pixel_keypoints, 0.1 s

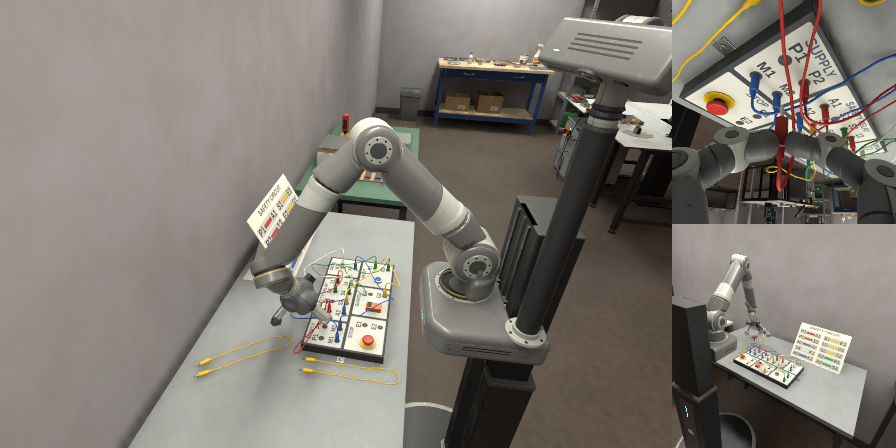R -52 263 1199, 40 53 75, -66 -40 64, 4, tips 0 -17 159, 30 126 156, 0 11 161, -30 123 159. Base. Camera 1844, 2 -86 -51

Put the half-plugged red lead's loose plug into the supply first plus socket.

R461623520484644520481639515t500513492i500500500m500481487r500503497
